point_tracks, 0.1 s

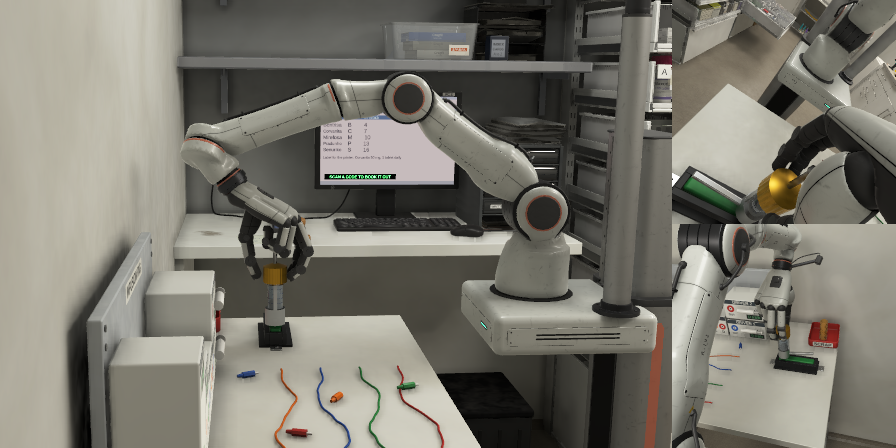R -130 96 1794, -1 98 19, 100 0 3, 51, tips 19 31 176, 35 103 178, 10 104 178, -14 60 81, -31 59 73. Camera 1460, 1 -98 -18
0: (272.1, 212.2, 1.772)
1: (255.4, 269.0, 1.793)
2: (289.7, 268.9, 1.795)
3: (0.019, 0.031, 0.176)
4: (0.035, 0.103, 0.178)
5: (0.010, 0.104, 0.178)
6: (-0.014, 0.060, 0.081)
7: (-0.031, 0.059, 0.073)

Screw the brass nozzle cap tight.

0: (272.1, 212.3, 1.772)
1: (254.7, 269.1, 1.793)
2: (290.5, 269.0, 1.795)
3: (0.020, 0.029, 0.176)
4: (0.034, 0.104, 0.178)
5: (0.009, 0.104, 0.178)
6: (-0.014, 0.058, 0.090)
7: (-0.031, 0.057, 0.078)
